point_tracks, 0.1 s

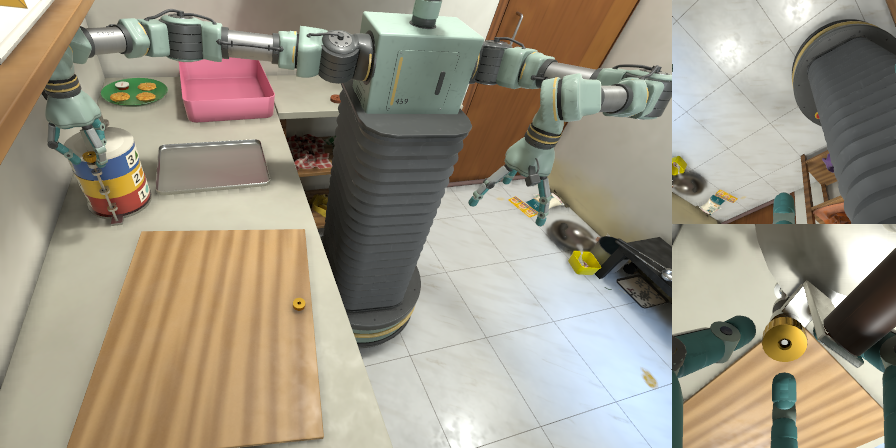R -546 -151 830, -10 72 69, 90 -23 37, 44, tips 0 -30 147, 26 15 146, -26 15 146. L 384 -55 834, -10 72 69, -98 5 -20, 142, tips 0 82 147, 71 -41 147, -71 -41 147. Base. Camera 732, 10 -72 -69
0: (69.6, 104.8, 0.748)
1: (73.8, 157.5, 0.818)
2: (106.5, 152.9, 0.842)
3: (0.000, -0.030, 0.147)
4: (0.026, 0.015, 0.146)
5: (-0.026, 0.015, 0.146)
10: (531.1, 153.2, 0.751)
11: (473.5, 199.9, 0.818)
12: (537.5, 197.0, 0.851)
13: (0.000, 0.082, 0.147)
14: (0.071, -0.041, 0.147)
15: (-0.071, -0.041, 0.147)
base: (0.000, 0.000, 0.000)

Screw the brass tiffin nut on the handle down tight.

0: (69.5, 104.9, 0.748)
1: (75.1, 157.4, 0.819)
2: (105.3, 153.2, 0.841)
3: (0.000, -0.025, 0.147)
4: (0.023, 0.013, 0.146)
5: (-0.023, 0.013, 0.146)
10: (531.1, 153.1, 0.751)
11: (473.5, 199.8, 0.818)
12: (537.5, 196.9, 0.851)
